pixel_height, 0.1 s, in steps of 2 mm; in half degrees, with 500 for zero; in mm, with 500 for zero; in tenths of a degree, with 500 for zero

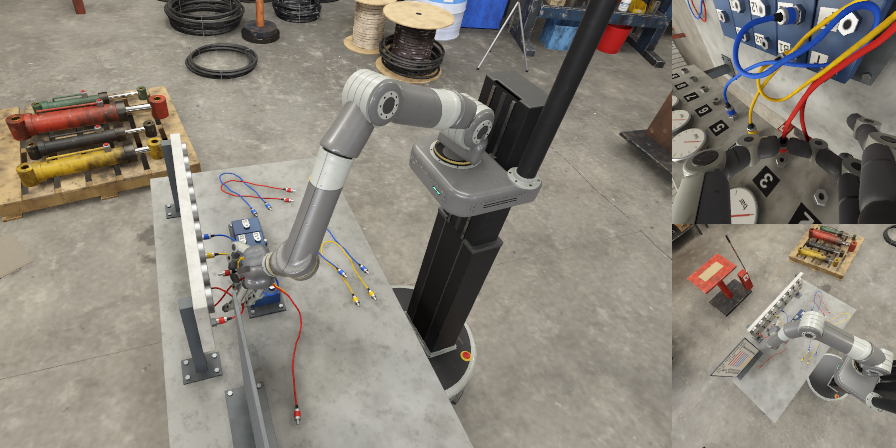R -208 984 814, -66 66 37, 23 64 -73, 7, tips 0 -17 159, 30 93 177, 0 14 162, -30 93 177. Base. Camera 1989, 5 69 72, 100 -8 0

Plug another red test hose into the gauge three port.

R230272503500498501493t500511494i500501500m500483490r500501500 B500500500
